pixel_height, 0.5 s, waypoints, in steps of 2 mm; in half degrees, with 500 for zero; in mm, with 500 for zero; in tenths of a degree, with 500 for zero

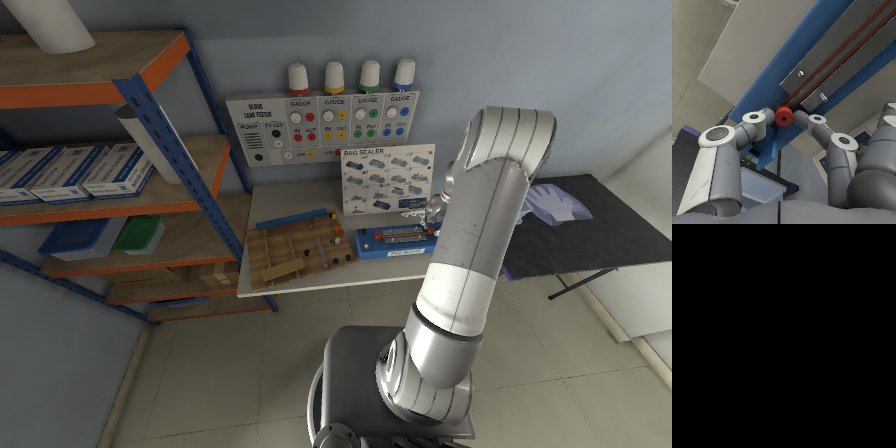R 389 741 555, 0 100 0, -72 0 70, 23, tips 0 -25 176, 30 125 157, 0 22 179, -30 124 158. Base. Camera 1684, 0 79 61, 100 0 0

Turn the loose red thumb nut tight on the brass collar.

R431227471500616500480t500515494i500488509m500478490r500488510 B500500500
